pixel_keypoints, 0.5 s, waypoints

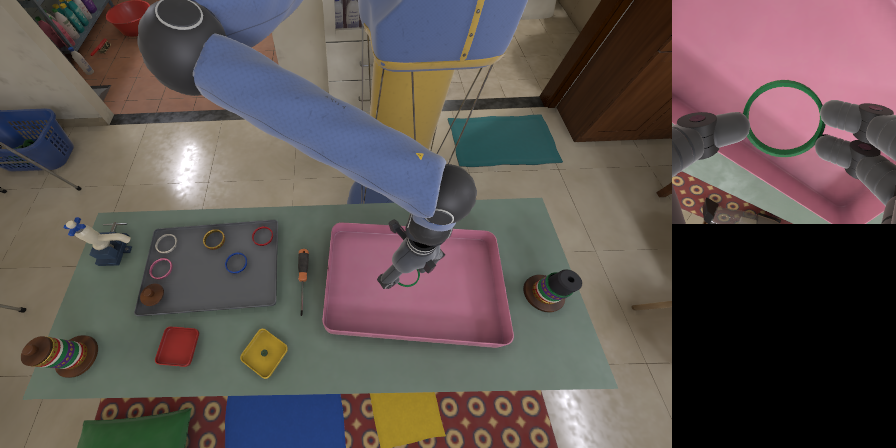R 179 122 778, 5 47 88, 85 -49 21, 53, tips 0 -38 163, 15 37 165, -15 37 165. Base. Camera 914, -4 -48 -88

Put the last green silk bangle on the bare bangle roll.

R671545487640577496660568481t500506498i500495499m500496499 B500500500
